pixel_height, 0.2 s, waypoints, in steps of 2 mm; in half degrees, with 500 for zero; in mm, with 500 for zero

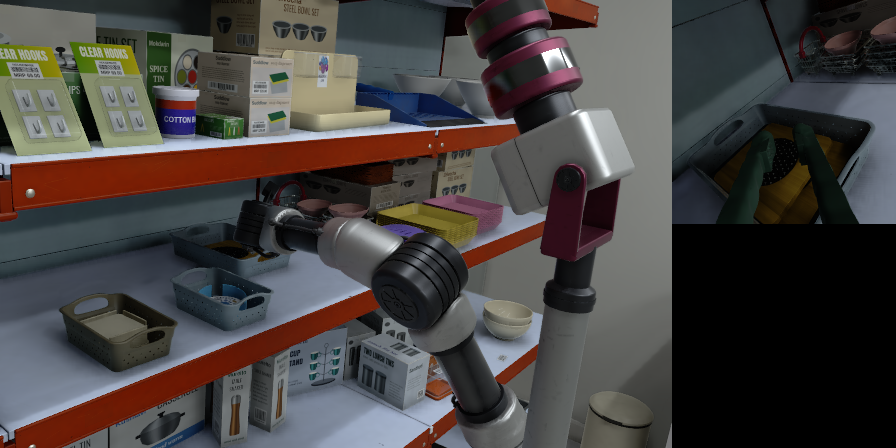R -149 371 1306, -16 29 95, 98 15 11, 18. Camera 1691, 2 26 97, 100 -8 0

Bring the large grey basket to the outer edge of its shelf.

R256228659498519505500
